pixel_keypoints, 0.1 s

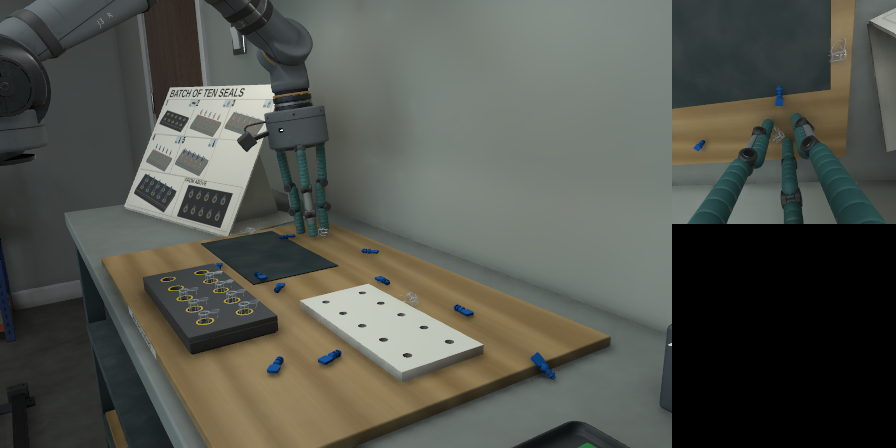R -41 2 998, 14 97 20, -89 4 46, 32. Base. Camera 278, -4 -97 -25

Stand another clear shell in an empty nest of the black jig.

R465398501489500500462502500
